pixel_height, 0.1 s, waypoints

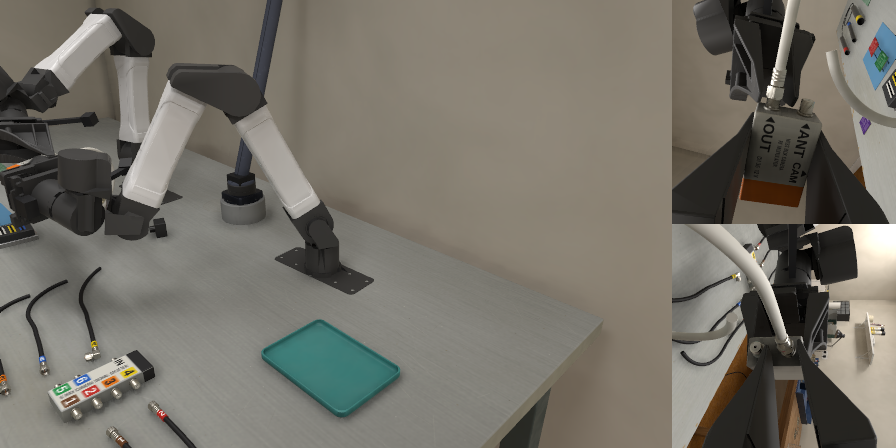R -503 287 891, 50 25 -83, 23 -96 -15, 21. L -502 301 861, -82 -12 56, -8 99 9, 44. Camera 495, 0 42 91, 100 0 0

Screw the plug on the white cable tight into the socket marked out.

R052154214526497570501 L044170195500500500490
